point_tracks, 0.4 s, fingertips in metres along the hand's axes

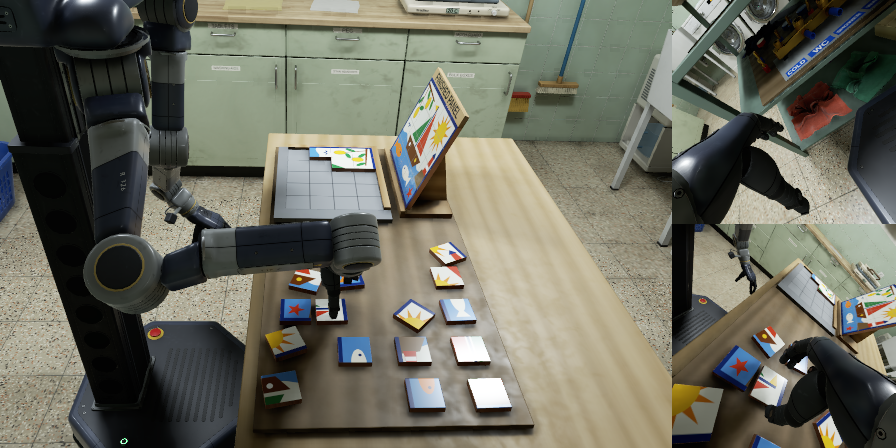R -8 124 956, -5 81 59, -8 -59 80, 63, tips 15 8 124, 24 86 125, 7 86 125, -10 40 66, -21 39 59. L -368 72 1632, -5 81 59, -100 -1 -7, 96, tips 15 12 123, 21 -106 124, 4 -106 125, -13 -107 122, -28 -104 102. Base. Camera 1541, 5 -81 -59
0: (334.0, 239.9, 0.885)
1: (332.4, 311.1, 0.922)
2: (329.0, 278.1, 0.989)
3 thumb: (0.015, 0.008, 0.124)
4 index: (0.024, 0.086, 0.125)
5 middle: (0.007, 0.086, 0.125)
6 ring: (-0.010, 0.040, 0.066)
7 little: (-0.021, 0.039, 0.059)
10: (208.3, 214.4, 1.562)
11: (191.9, 247.0, 1.628)
12: (231.3, 247.4, 1.636)
13 thumb: (0.015, 0.012, 0.123)
14 index: (0.021, -0.106, 0.124)
15 middle: (0.004, -0.106, 0.125)
16 ring: (-0.013, -0.107, 0.122)
17 little: (-0.028, -0.104, 0.102)
base: (0.000, 0.000, 0.000)

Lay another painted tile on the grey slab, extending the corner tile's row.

0: (333.9, 249.3, 0.897)
1: (332.4, 319.3, 0.934)
2: (329.0, 286.0, 1.001)
6 ring: (-0.010, 0.041, 0.065)
7 little: (-0.021, 0.039, 0.060)
10: (208.3, 214.4, 1.562)
11: (192.0, 247.0, 1.628)
12: (231.3, 247.4, 1.636)
